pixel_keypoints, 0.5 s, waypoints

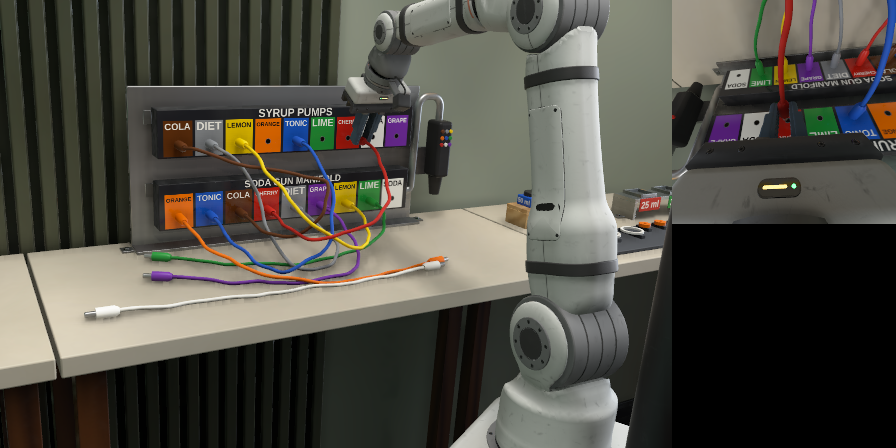R 48 -165 1335, -26 70 67, -89 10 -45, 14. Base. Camera 421, 5 -96 -28

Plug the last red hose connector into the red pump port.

R537289513523367509514368514
